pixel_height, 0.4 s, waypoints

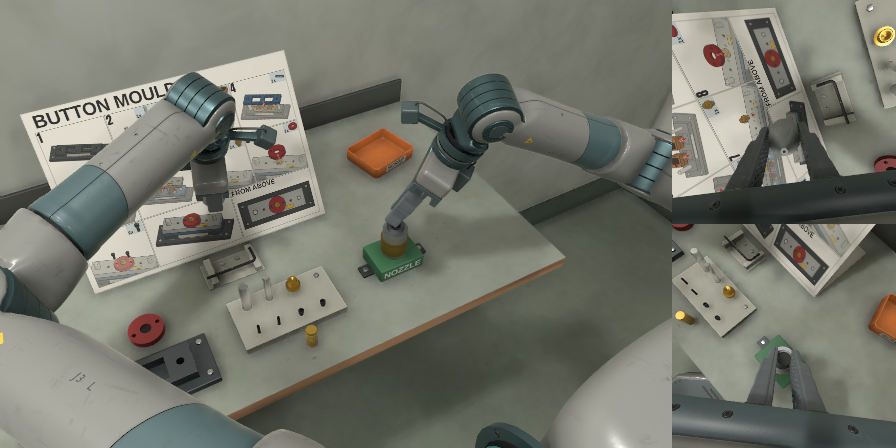R 95 635 631, -39 91 17, 40 0 92, 18. L -215 616 665, -16 91 39, 18 41 -89, 41. Base. Camera 761, -1 72 69, 100 1 0

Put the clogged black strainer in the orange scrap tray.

R397184170500505500492 L212191146500500500460 B500500500
